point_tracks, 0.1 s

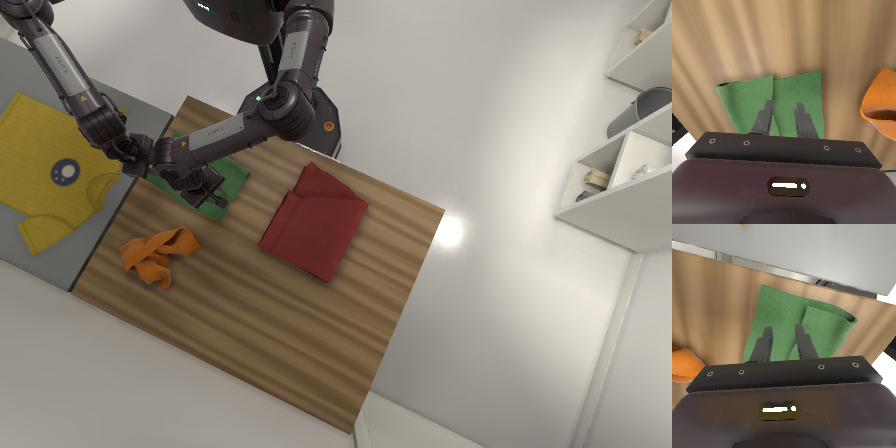R -531 -170 1147, 1 13 99, 13 -98 13, 32. L -350 -86 1132, 3 13 99, -67 74 -8, 31. Base. Camera 2011, 0 -19 -98
0: (132.5, 152.4, 1.028)
1: (152.5, 173.7, 1.143)
2: (155.8, 156.5, 1.150)
10: (198.4, 183.7, 1.013)
11: (207.9, 199.7, 1.130)
12: (220.2, 186.9, 1.134)
base: (0.000, 0.000, 0.000)

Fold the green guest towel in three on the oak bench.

0: (128.3, 159.0, 1.024)
1: (148.1, 178.8, 1.141)
2: (153.8, 162.0, 1.146)
10: (192.9, 189.7, 1.010)
11: (204.1, 205.8, 1.127)
12: (215.0, 190.4, 1.131)
